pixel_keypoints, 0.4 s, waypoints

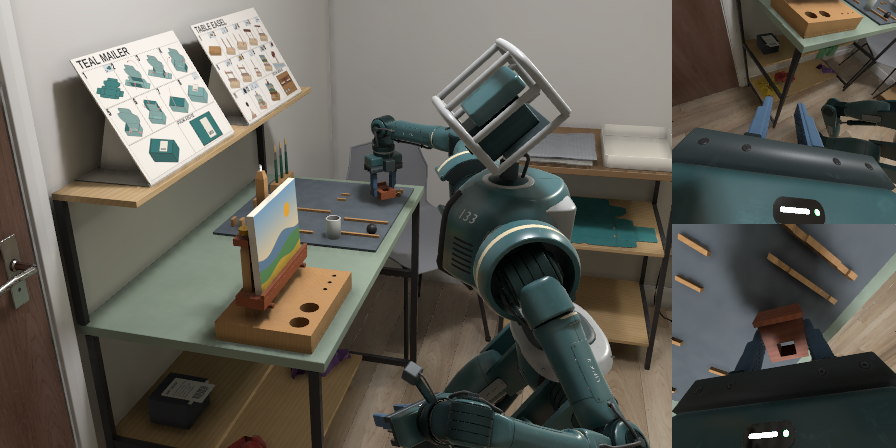R 148 -103 2235, 2 92 40, 90 -19 39, 51. L 91 319 1188, -47 17 87, 83 -23 50, 32. Base. Camera 835, -3 -92 -39

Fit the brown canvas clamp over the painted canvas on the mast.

R546393499537450500554446498 B500500500
